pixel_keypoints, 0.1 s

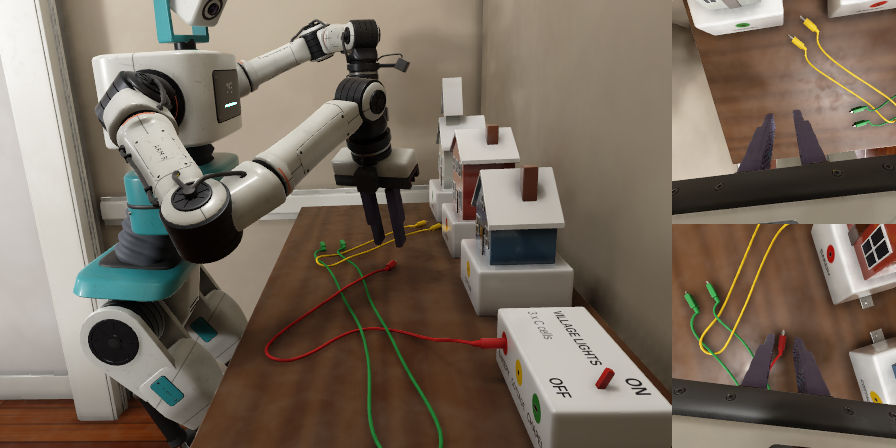R 93 23 951, 22 80 56, 88 8 -47, 28. L 68 -149 1218, 5 96 28, -4 28 -96, 28. Base. Camera 352, -5 -96 -28

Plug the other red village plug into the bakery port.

R540435502540520501565524501 L527318500 B500500500
